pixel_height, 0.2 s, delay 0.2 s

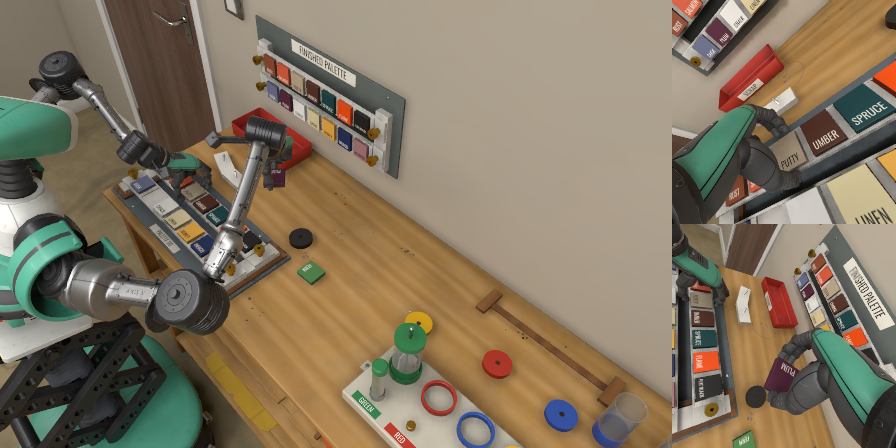R -152 812 906, 0 100 0, -5 0 100, 46, tips 14 15 124, 23 76 125, 6 76 125, -10 43 56, -22 42 51. L -381 991 1046, 1 100 0, -74 1 -67, 59, tips 15 -10 124, 24 -83 125, 6 -84 125, -10 -40 62, -21 -39 57. Base. Camera 1042, -1 73 68, 100 1 0

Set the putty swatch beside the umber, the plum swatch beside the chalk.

R249176206500461500486t501521496i500490498m500490497r500500500l501499500 L191170082500526500499t500500500i500500500m500500500r500500503l500499502 B500500500
